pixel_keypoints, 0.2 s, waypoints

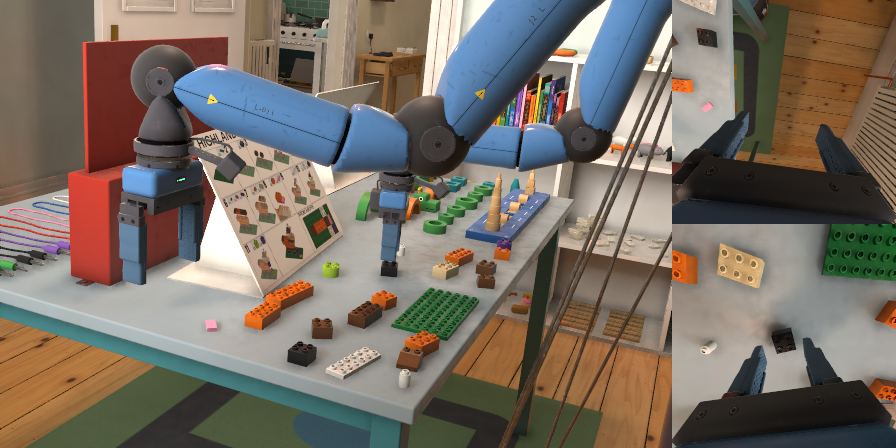R 105 49 1511, -7 96 29, -18 27 -95, 52. L -213 46 967, -7 96 28, -46 22 -86, 94. Base. Camera 520, 7 -96 -29

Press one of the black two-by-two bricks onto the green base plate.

R559449501 L328417501 B500500500
